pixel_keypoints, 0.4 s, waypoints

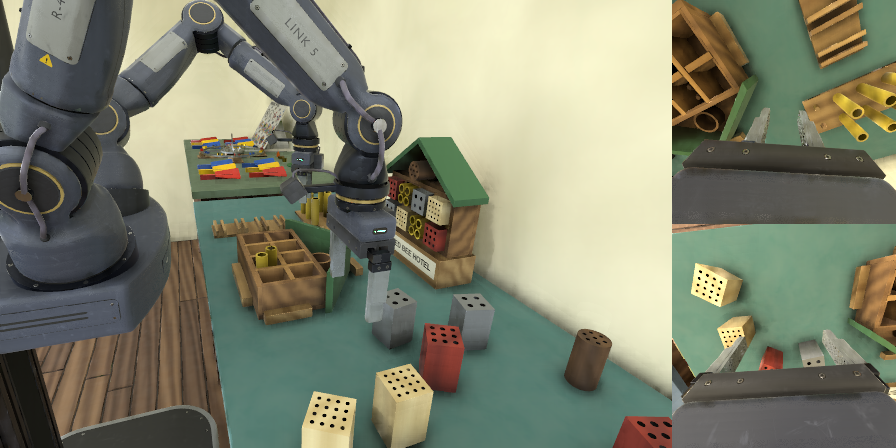R 25 88 520, -5 93 35, -37 -35 86, 110. L -82 -75 1002, -4 94 35, 15 -34 93, 40. Base. Camera 1201, 4 -94 -35

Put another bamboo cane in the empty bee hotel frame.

R523470500 L482382619486439609477445619 B500500500
